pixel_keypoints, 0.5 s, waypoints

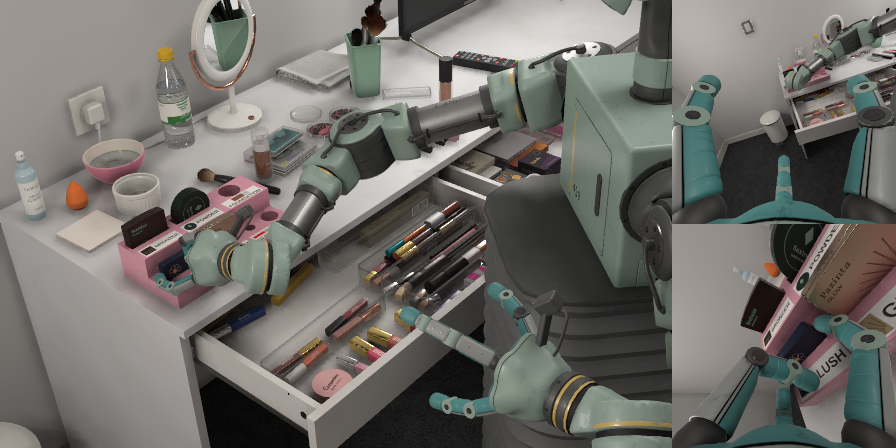R -264 47 1569, -68 -7 73, 28 89 36, 68, tips 0 28 103, 41 23 147, -44 25 147. L 130 127 1056, -65 -32 69, 70 -59 40, 142, tips 0 82 147, 71 -41 147, -71 -41 147. Base. Camera 953, -6 -83 -55

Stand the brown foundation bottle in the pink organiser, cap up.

R397551481344503481363577483t500500500i501500501m500500500 L699736500659601500565738500 B500500500
